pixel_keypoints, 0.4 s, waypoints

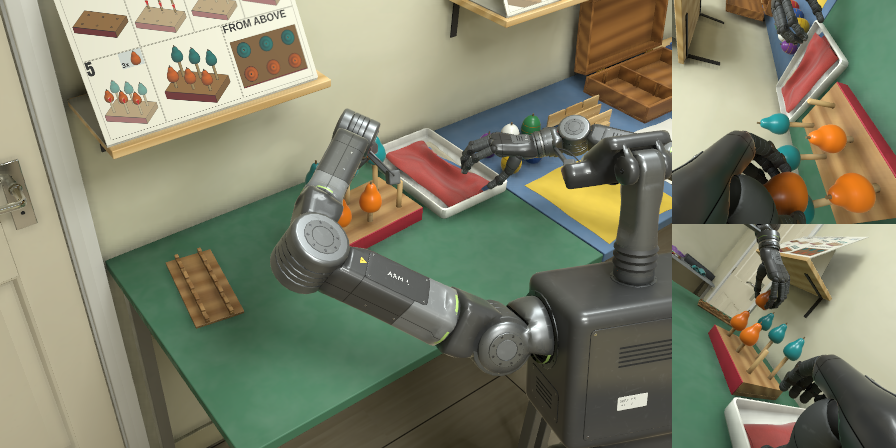R 323 -109 1723, -58 62 53, -82 -45 -36, 62, tips 15 8 124, 21 85 125, 4 85 125, -13 86 121, -27 88 109. L 17 -106 1564, -45 48 75, -57 49 -66, 41, tips 16 -18 124, 21 -73 125, 4 -75 125, -13 -68 122, -28 -70 109. Base. Camera 1083, 0 -78 -62

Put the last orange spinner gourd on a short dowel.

R678373500656440501627413499t500499500i500500500m500500500l500500500 L582356535546412538557398531t501489498i500506499m500505499r500500500l500500500 B500500500
